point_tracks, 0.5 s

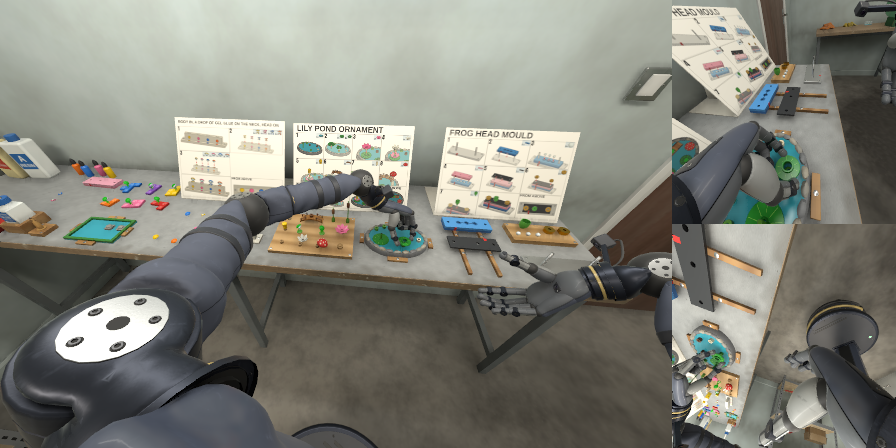R 341 113 500, -92 -23 32, 0 81 59, 96, tips 15 -12 123, 21 106 124, 4 106 125, -13 107 122, -28 104 102. L 207 46 701, 20 95 24, -92 27 -30, 21, tips 15 -21 124, 15 -71 126, 7 -44 67, -10 -41 59, -22 -40 54. Base. Head 35 42. Camera 548, 0 -74 -67
0: (561.7, 293.6, 0.462)
1: (504.9, 255.8, 0.466)
2: (483.2, 292.4, 0.534)
3: (0.015, -0.012, 0.123)
4: (0.021, 0.106, 0.124)
5: (0.004, 0.106, 0.125)
6: (-0.013, 0.107, 0.122)
7: (-0.028, 0.104, 0.102)
10: (398.2, 199.6, 0.672)
11: (398.0, 240.2, 0.695)
12: (409.2, 236.2, 0.707)
13: (0.015, -0.021, 0.124)
14: (0.015, -0.071, 0.126)
15: (0.007, -0.044, 0.067)
16: (-0.010, -0.041, 0.059)
17: (-0.022, -0.040, 0.054)
base: (0.000, 0.000, 0.000)
head: (0.611, 0.734)

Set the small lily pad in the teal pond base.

0: (561.7, 293.6, 0.462)
1: (504.9, 255.8, 0.466)
2: (483.1, 292.4, 0.534)
10: (397.3, 200.9, 0.672)
11: (399.8, 240.5, 0.699)
12: (407.1, 237.8, 0.706)
13: (0.015, -0.027, 0.124)
14: (0.015, -0.064, 0.125)
15: (0.006, -0.044, 0.067)
